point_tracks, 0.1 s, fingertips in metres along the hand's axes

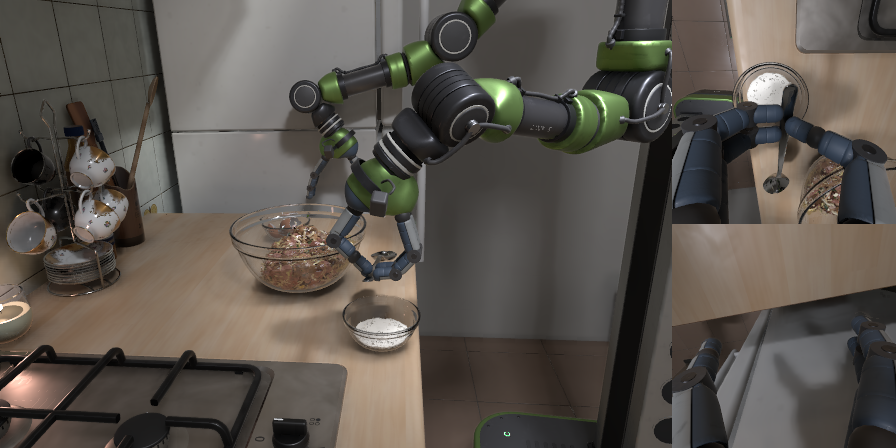R 11 -76 1237, 4 94 33, -98 -3 21, 126, tips 0 -75 146, 12 74 147, -12 74 147. L 47 68 670, -8 96 27, -97 -13 19, 1, tips 0 10 129, 12 -9 131, -12 -9 131. Camera 384, -4 -94 -33
0: (337.5, 141.6, 1.197)
1: (369.7, 192.1, 1.221)
2: (309.9, 190.8, 1.252)
3 thumb: (0.000, -0.075, 0.146)
4 index: (0.012, 0.074, 0.147)
5 middle: (-0.012, 0.074, 0.147)
10: (381.2, 184.5, 0.637)
11: (363.4, 273.9, 0.672)
12: (379.8, 276.4, 0.668)
13 thumb: (0.000, 0.010, 0.129)
14 index: (0.012, -0.009, 0.131)
15 middle: (-0.012, -0.009, 0.131)

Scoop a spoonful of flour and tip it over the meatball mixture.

0: (337.4, 141.6, 1.197)
1: (369.6, 192.1, 1.221)
2: (309.9, 190.9, 1.252)
10: (372.8, 178.1, 0.595)
11: (350.4, 275.3, 0.622)
12: (366.4, 278.9, 0.616)
13 thumb: (0.000, 0.006, 0.127)
14 index: (0.012, -0.006, 0.129)
15 middle: (-0.012, -0.006, 0.130)
